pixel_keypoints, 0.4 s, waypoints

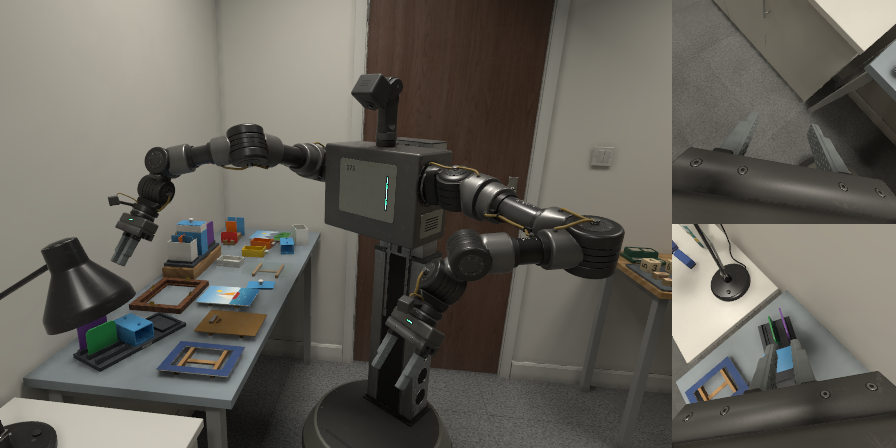R -569 94 1121, -37 90 -24, -81 -19 56, 20. L 107 294 846, -52 85 -6, -51 -25 82, 67. Base. Camera 1397, 3 -96 -28

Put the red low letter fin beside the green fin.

R338473614318527621313522623 L583641500 B500500500
